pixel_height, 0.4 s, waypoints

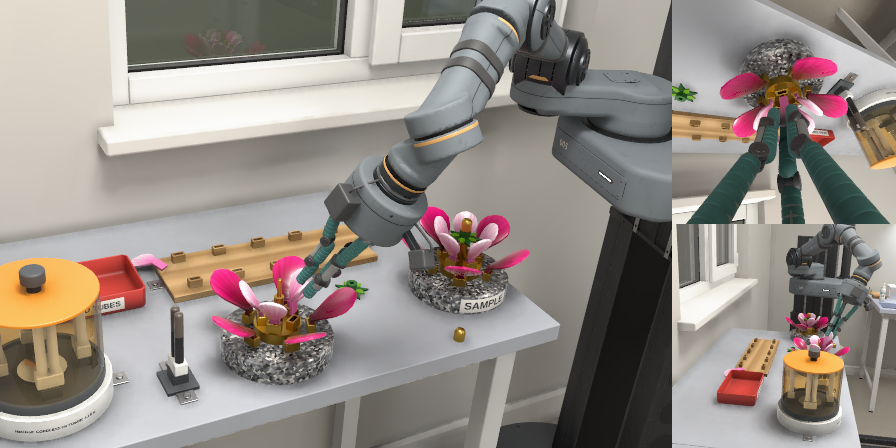R 13 615 984, -46 86 21, -1 23 -97, 10. Base. Camera 746, 3 47 88, 100 -7 0

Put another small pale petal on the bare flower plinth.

R311284126500500500490
